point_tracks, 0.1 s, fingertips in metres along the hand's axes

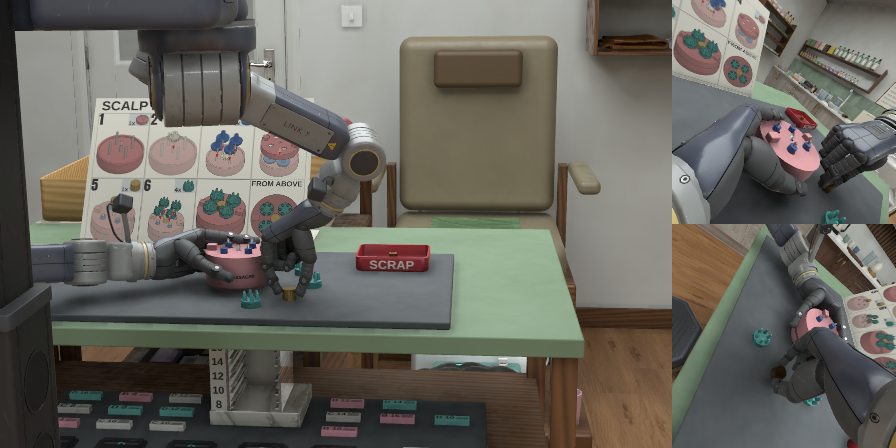R -71 94 1684, 2 98 22, -93 -6 36, 11, tips 15 29 124, 15 65 126, 6 44 74, -10 40 66, -22 39 59. L -151 58 1755, 95 28 -16, -27 40 -88, 96, tips 16 10 123, 24 -107 124, 4 -102 125, -13 -100 122, -27 -95 107. Base. Camera 485, -1 -98 -22
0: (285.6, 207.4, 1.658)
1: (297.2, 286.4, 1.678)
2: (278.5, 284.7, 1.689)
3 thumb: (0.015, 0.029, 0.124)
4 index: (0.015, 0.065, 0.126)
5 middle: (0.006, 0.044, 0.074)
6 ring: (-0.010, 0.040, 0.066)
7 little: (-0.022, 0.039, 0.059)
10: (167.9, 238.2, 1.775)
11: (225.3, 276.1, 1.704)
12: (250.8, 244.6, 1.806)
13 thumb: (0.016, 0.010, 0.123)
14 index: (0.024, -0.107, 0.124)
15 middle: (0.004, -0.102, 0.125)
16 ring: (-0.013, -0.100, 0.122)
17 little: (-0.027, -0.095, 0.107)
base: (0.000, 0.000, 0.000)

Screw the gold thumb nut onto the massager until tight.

0: (285.8, 207.4, 1.658)
1: (295.5, 286.2, 1.680)
2: (280.6, 284.9, 1.689)
3 thumb: (0.015, 0.033, 0.124)
4 index: (0.015, 0.059, 0.126)
5 middle: (0.006, 0.044, 0.075)
6 ring: (-0.010, 0.041, 0.066)
7 little: (-0.021, 0.039, 0.059)
10: (169.2, 240.6, 1.775)
11: (227.4, 276.9, 1.709)
12: (250.9, 249.2, 1.801)
13 thumb: (0.015, -0.005, 0.125)
14 index: (0.019, -0.095, 0.127)
15 middle: (0.005, -0.092, 0.126)
16 ring: (-0.012, -0.095, 0.123)
17 little: (-0.028, -0.099, 0.105)
